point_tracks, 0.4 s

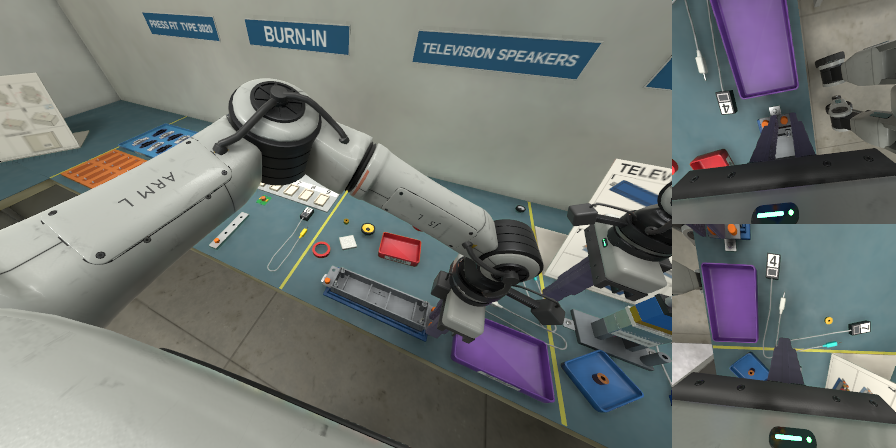R 436 140 450, 0 67 74, 52 -63 57, 0. L 205 207 463, 0 67 74, -47 65 -60, 22. Base. Camera 529, 0 -67 -74
0: (605.6, 259.9, 0.361)
1: (552.3, 296.7, 0.444)
2: (552.0, 288.6, 0.456)
10: (457.7, 298.4, 0.375)
11: (432.0, 332.8, 0.451)
12: (436.2, 314.0, 0.476)
base: (0.000, 0.000, 0.000)

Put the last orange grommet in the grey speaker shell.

0: (605.6, 259.8, 0.361)
1: (552.3, 296.7, 0.444)
2: (552.0, 288.6, 0.456)
10: (454.2, 280.2, 0.347)
11: (427.3, 321.1, 0.422)
12: (432.4, 299.9, 0.450)
